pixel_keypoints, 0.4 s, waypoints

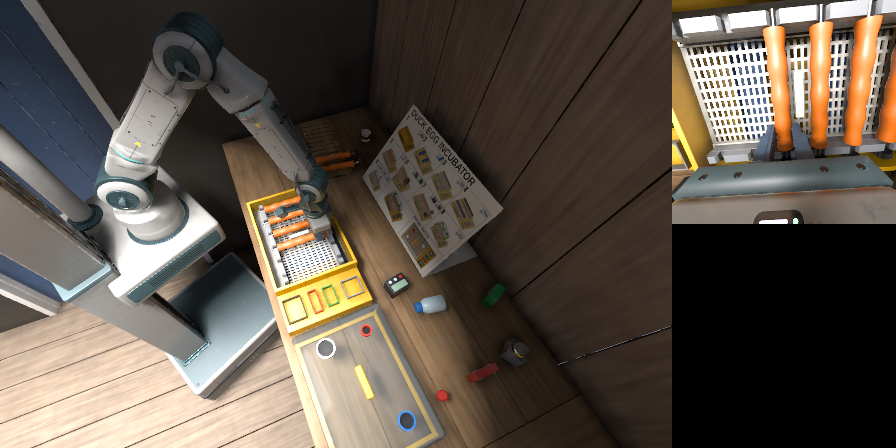R -56 28 958, 0 55 84, -38 -77 51, 22. Base. Camera 881, 0 -55 -83

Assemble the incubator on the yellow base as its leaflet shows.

R478478501484524498477502504 B500500500
